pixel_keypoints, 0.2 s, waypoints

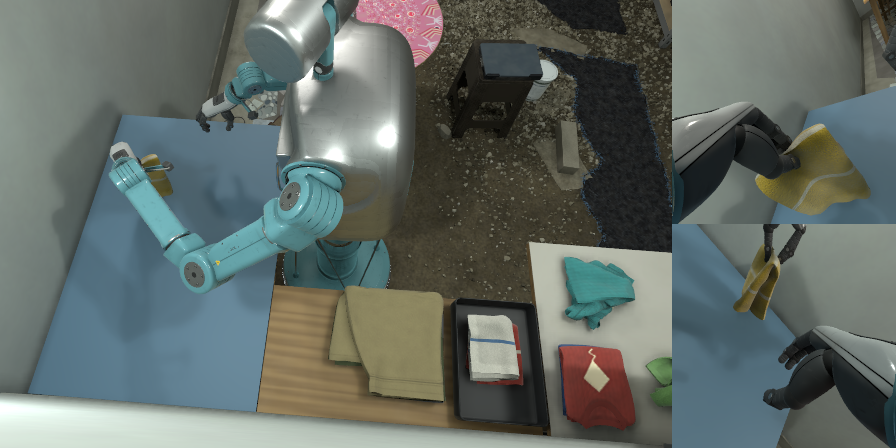R -364 -297 1315, -16 42 89, -98 5 -20, 46, tips 15 16 124, 21 78 125, 4 77 125. L -553 -159 1169, -18 20 96, 59 81 -5, 5, tips 16 -29 125, 22 -49 125, 5 -49 126. Base. Camera 1213, 2 -40 -92

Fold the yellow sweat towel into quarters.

R378316500t500500500i500500501m500500500 L284386500299413501296407500t503467487i497521489m500511493 B500500500
